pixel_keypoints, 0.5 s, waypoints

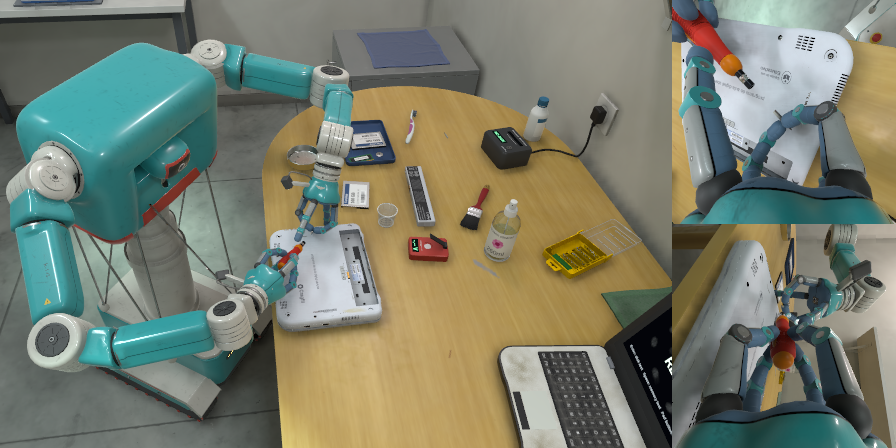R -101 76 1122, 40 -47 78, 71 -37 -59, 17, tips 0 -16 122, 14 0 122, 0 14 122, -16 0 122. L -52 18 1225, -23 94 27, -91 -30 27, 0, tips 0 6 111, 86 0 116, 0 -7 111, -86 0 116. Base. Camera 1674, 3 -72 -69

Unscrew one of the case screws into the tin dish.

R428593519453547514459542522t500523485i469508477m505465472r530509479 L488435500472509500480513500t500497498i499500500m500504497r502500501
